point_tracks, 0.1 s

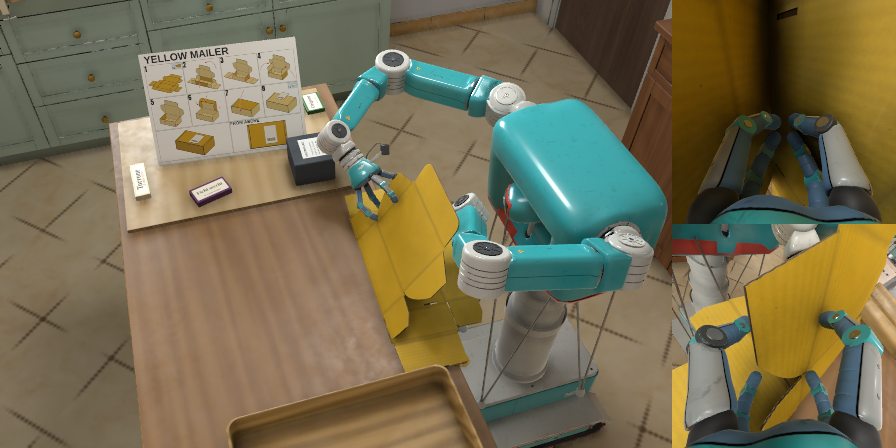R 128 -49 1733, 63 78 -4, -76 60 -26, 83, tips 0 -49 123, 56 0 123, 0 47 123, -49 0 123. L 145 92 1691, -78 56 27, 20 -19 96, 17, tips 0 16 124, 14 0 123, 0 -14 123, -14 0 123. Base. Camera 1329, -2 -68 -73
0: (356.3, 165.6, 1.738)
1: (402.2, 190.9, 1.746)
2: (371.6, 215.6, 1.719)
3: (0.000, -0.049, 0.123)
4: (0.056, 0.000, 0.123)
5: (0.000, 0.047, 0.123)
6: (-0.049, 0.000, 0.123)
10: (436.2, 233.5, 1.658)
11: (396.0, 259.3, 1.708)
12: (394.2, 263.0, 1.673)
13: (0.000, 0.016, 0.124)
14: (0.014, 0.000, 0.123)
15: (0.000, -0.014, 0.123)
16: (-0.014, 0.000, 0.123)
base: (0.000, 0.000, 0.000)

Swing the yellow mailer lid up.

0: (357.4, 166.4, 1.738)
1: (403.3, 191.1, 1.753)
2: (373.2, 216.5, 1.723)
3: (0.000, -0.050, 0.123)
4: (0.048, 0.000, 0.123)
5: (0.000, 0.049, 0.123)
6: (-0.050, 0.000, 0.123)
10: (436.1, 235.4, 1.661)
11: (396.3, 261.1, 1.714)
12: (394.3, 265.4, 1.673)
13: (0.000, 0.021, 0.126)
15: (0.000, -0.015, 0.123)
16: (-0.025, 0.000, 0.126)
